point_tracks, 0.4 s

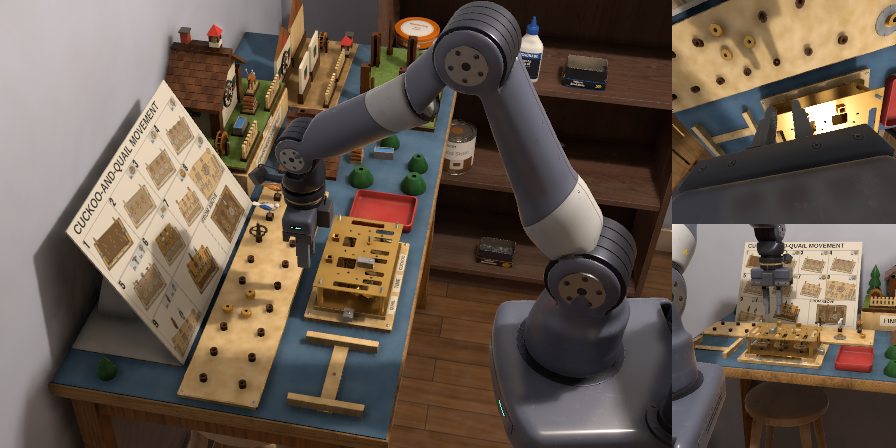R -50 50 1557, 1 75 66, 20 -64 74, 24. Camera 1160, 0 -76 -65
0: (303.0, 197.6, 1.478)
1: (302.1, 261.8, 1.541)
2: (308.0, 244.4, 1.573)

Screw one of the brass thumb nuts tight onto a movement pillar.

0: (248.1, 204.7, 1.477)
1: (249.2, 268.7, 1.540)
2: (256.1, 251.2, 1.572)
